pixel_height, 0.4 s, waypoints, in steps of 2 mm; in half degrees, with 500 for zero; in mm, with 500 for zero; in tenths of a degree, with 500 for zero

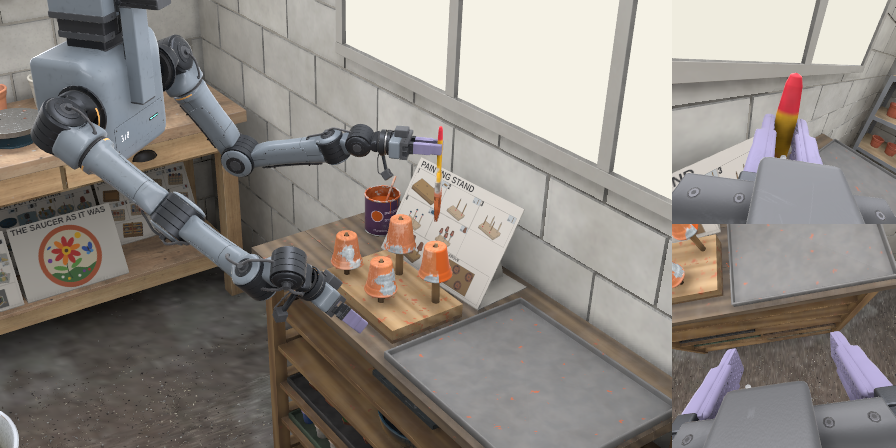R 10 1123 1651, 54 76 35, 55 0 -84, 94. L 256 1012 2253, 97 0 -23, -23 -1 -97, 20. Base. Camera 2300, 0 48 88, 100 1 0

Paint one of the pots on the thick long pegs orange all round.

R345312589 L421135639500489501480 B500500500
